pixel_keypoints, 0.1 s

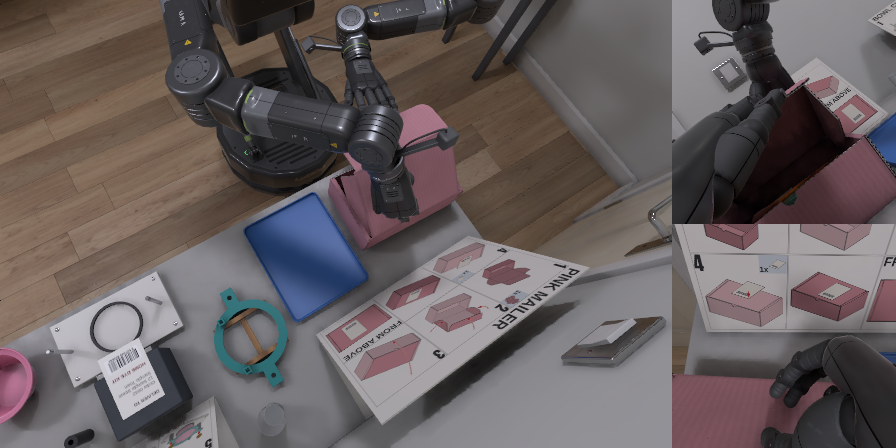R 142 -63 769, 27 -18 95, 16 98 14, 25, tips 15 27 124, 24 67 125, 6 67 125, -10 41 66, -22 39 60. L 55 -213 854, 8 89 45, -20 -43 88, 30, tips 56 -104 75, 27 -143 97, 4 -153 101, -18 -145 97, -40 -123 85. Base. Camera 851, 9 -31 -95

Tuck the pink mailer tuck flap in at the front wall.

R560457505567430505570468504t498499500m500500500r500500499l500500500 L519278526519359524526367518t500500500i500500500m500500500r500500500l500500500 B500500500
